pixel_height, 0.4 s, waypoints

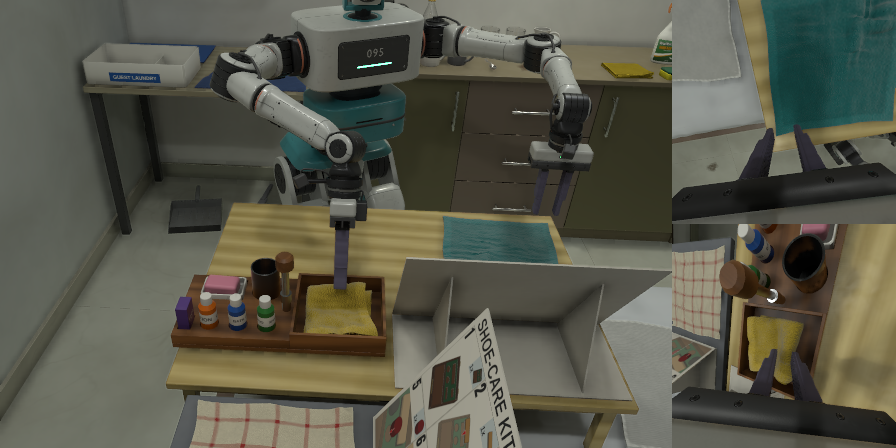R 21 730 877, -2 92 -38, 4 38 92, 26. L 519 746 1173, 0 100 0, -100 0 9, 36. Base. Camera 809, 1 56 83, 100 -2 0

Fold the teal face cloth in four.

R358254108506477504510 L545211053500500500500 B500500500
